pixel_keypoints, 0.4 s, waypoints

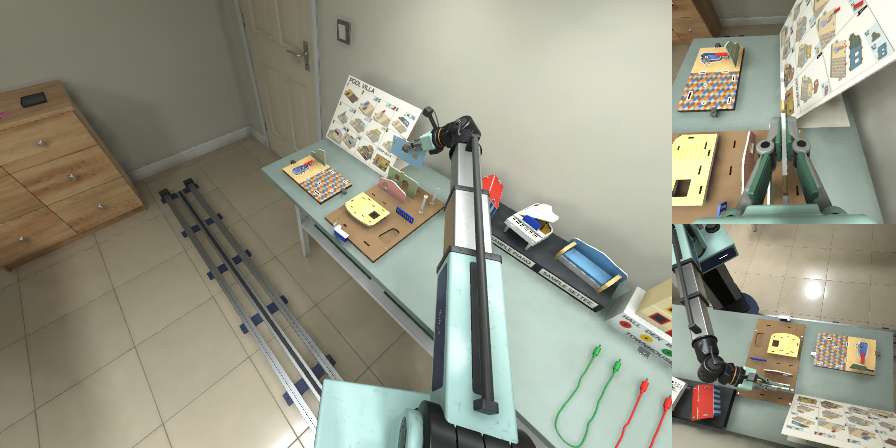R 270 -292 1030, -51 -7 86, 76 -50 41, 3. Base. Camera 789, 0 -64 -77

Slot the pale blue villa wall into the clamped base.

R550357507526368508529366504 B500500500
